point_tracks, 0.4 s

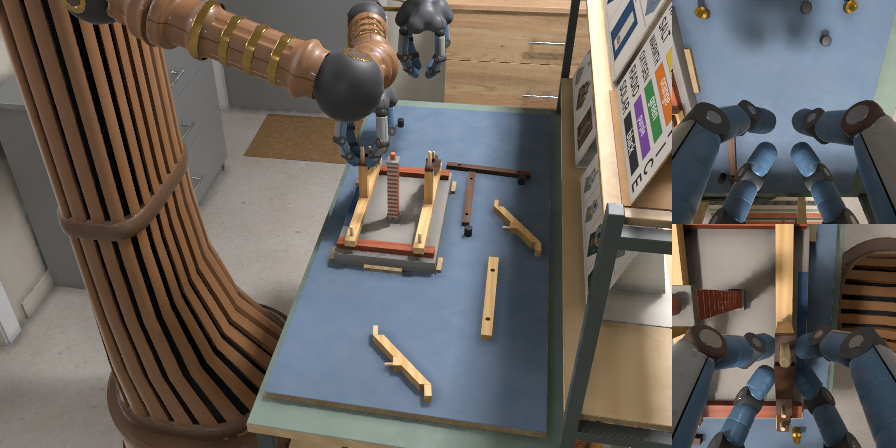R 62 -145 1638, 0 91 40, -53 -34 78, 27, tips 0 -23 178, 24 2 179, 2 24 178, -23 -2 178. L 210 -375 1834, 5 79 61, -53 -49 69, 27, tips 0 24 179, 24 0 179, 0 -23 179, -23 0 179. Base. Camera 1052, -5 -79 -61
0: (364.5, 100.6, 1.589)
1: (370.0, 158.4, 1.619)
2: (357.6, 152.4, 1.656)
3: (0.000, -0.023, 0.178)
4: (0.024, 0.002, 0.179)
5: (0.002, 0.024, 0.178)
6: (-0.023, -0.002, 0.178)
10: (423.2, 18.9, 1.762)
11: (416.3, 63.3, 1.851)
12: (428.4, 70.2, 1.818)
13: (0.000, 0.024, 0.179)
14: (0.024, 0.000, 0.179)
15: (0.000, -0.023, 0.179)
16: (-0.023, 0.000, 0.179)
base: (0.000, 0.000, 0.000)

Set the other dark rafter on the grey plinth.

0: (364.8, 100.8, 1.590)
1: (371.3, 159.1, 1.617)
2: (357.0, 152.1, 1.659)
3: (0.000, -0.026, 0.179)
4: (0.027, 0.001, 0.179)
5: (0.001, 0.027, 0.178)
6: (-0.027, -0.001, 0.178)
10: (423.3, 19.0, 1.762)
11: (416.3, 63.3, 1.851)
12: (428.5, 70.3, 1.818)
